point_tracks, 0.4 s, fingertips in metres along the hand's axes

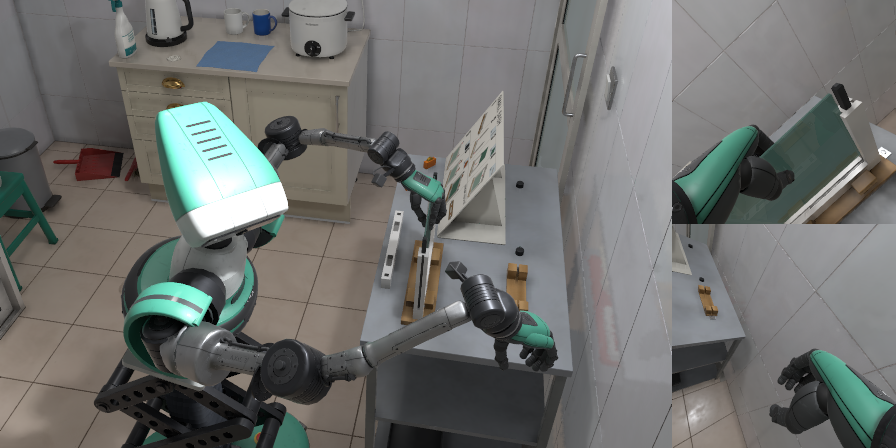R 309 233 1213, 1 79 62, 91 -26 32, 30, tips 15 25 125, 21 69 125, 4 69 126, -13 70 121, -27 72 109. L 228 -2 1729, 13 81 57, -93 -11 36, 0, tips 16 -39 124, 21 -52 126, 4 -51 125, -13 -48 121, -27 -47 108. Base. Camera 2049, -1 -79 -61
0: (525.5, 308.6, 1.139)
1: (502.5, 362.8, 1.205)
2: (526.4, 353.5, 1.221)
3 thumb: (0.015, 0.025, 0.125)
4 index: (0.021, 0.069, 0.125)
5 middle: (0.004, 0.069, 0.126)
6 ring: (-0.013, 0.070, 0.121)
7 little: (-0.027, 0.072, 0.109)
10: (425.3, 180.8, 1.661)
11: (423.9, 221.7, 1.733)
12: (431.8, 222.6, 1.726)
13 thumb: (0.016, -0.039, 0.124)
14 index: (0.021, -0.052, 0.126)
15 middle: (0.004, -0.051, 0.125)
16 ring: (-0.013, -0.048, 0.121)
17 little: (-0.027, -0.047, 0.108)
base: (0.000, 0.000, 0.000)

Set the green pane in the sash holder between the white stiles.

0: (525.2, 308.3, 1.139)
1: (502.3, 362.5, 1.205)
2: (526.2, 353.3, 1.221)
4 index: (0.021, 0.069, 0.126)
6 ring: (-0.013, 0.069, 0.121)
10: (424.2, 189.9, 1.678)
11: (422.9, 229.9, 1.751)
12: (430.8, 230.8, 1.743)
13 thumb: (0.014, -0.077, 0.102)
14 index: (0.018, -0.022, 0.109)
15 middle: (0.004, -0.046, 0.122)
16 ring: (-0.012, -0.043, 0.119)
17 little: (-0.027, -0.047, 0.109)
